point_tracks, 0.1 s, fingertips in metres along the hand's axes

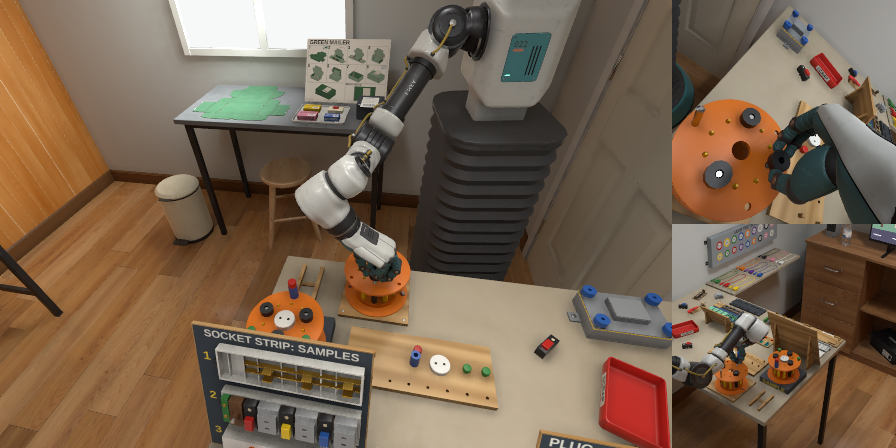R 83 104 733, 4 76 65, 97 12 -20, 20, tips 15 30 124, 24 64 125, 6 64 125, -10 43 56, -22 42 51. Base. Camera 685, -4 -76 -65
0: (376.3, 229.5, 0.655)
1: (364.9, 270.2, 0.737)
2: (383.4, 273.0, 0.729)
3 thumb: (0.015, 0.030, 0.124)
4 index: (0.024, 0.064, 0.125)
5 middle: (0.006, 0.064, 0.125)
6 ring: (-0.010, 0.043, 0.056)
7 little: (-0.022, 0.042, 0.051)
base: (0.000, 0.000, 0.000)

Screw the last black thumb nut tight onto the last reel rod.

0: (376.7, 231.4, 0.659)
1: (368.7, 272.3, 0.739)
2: (380.2, 274.0, 0.734)
3 thumb: (0.016, 0.042, 0.120)
4 index: (0.023, 0.058, 0.124)
5 middle: (0.006, 0.059, 0.123)
6 ring: (-0.010, 0.044, 0.055)
